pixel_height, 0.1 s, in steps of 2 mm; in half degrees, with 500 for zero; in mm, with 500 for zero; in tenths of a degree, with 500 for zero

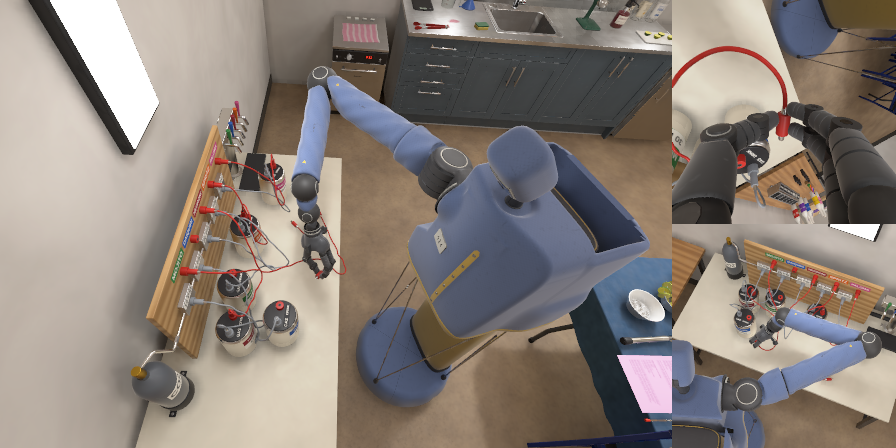R 11 1188 603, 18 91 -38, 84 -34 -43, 9, tips 0 -17 176, 15 12 178, -15 16 178. Base. Camera 1460, 5 82 57, 100 -6 0

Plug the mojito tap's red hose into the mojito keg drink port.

R314263148488528488491t500526487i500481491m500479491 B500500500
